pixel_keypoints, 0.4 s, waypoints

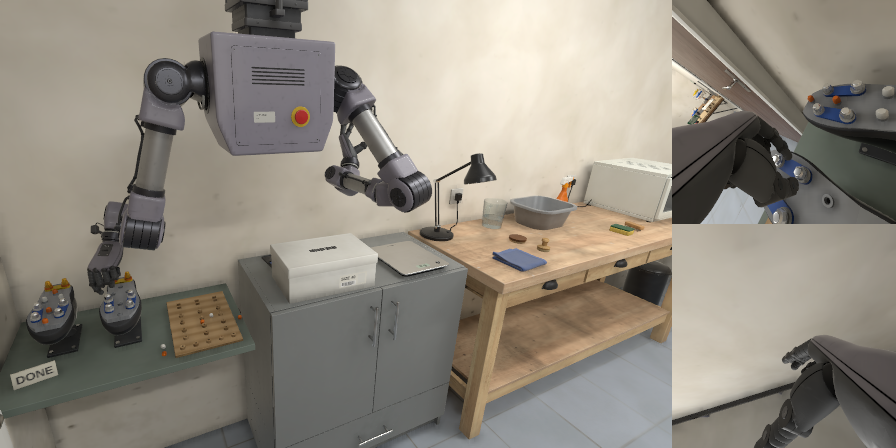R 99 -338 1372, 66 -74 10, -72 -59 37, 96, tips 15 -12 123, 26 105 124, 5 106 125, -16 106 122, -40 102 103. L -687 190 1156, 1 93 38, 8 -38 92, 12, tips 15 -27 124, 22 -65 125, 5 -44 74, -11 -40 66, -27 -38 59. Base. Camera 813, 3 -94 -34

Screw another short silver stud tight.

R504393500 L266550511275602504271607511t500500500i500499500m500500500r500500500l500500500 B500500500
